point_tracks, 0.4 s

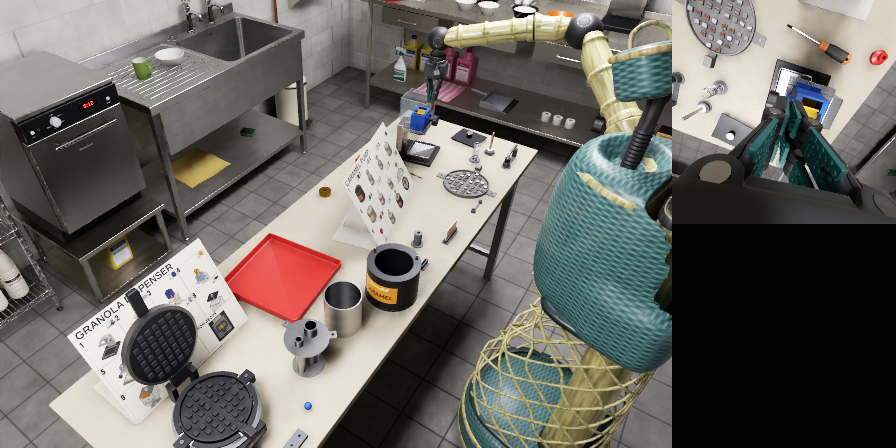R 385 -507 2042, 1 76 65, -90 -27 34, 3. Base. Camera 2077, -1 -75 -66
0: (435.2, 66.9, 1.965)
1: (434.5, 96.4, 2.038)
2: (429.0, 95.3, 2.046)
base: (0.000, 0.000, 0.000)

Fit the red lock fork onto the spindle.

0: (434.7, 68.6, 1.975)
1: (433.6, 97.7, 2.049)
2: (428.8, 96.7, 2.056)
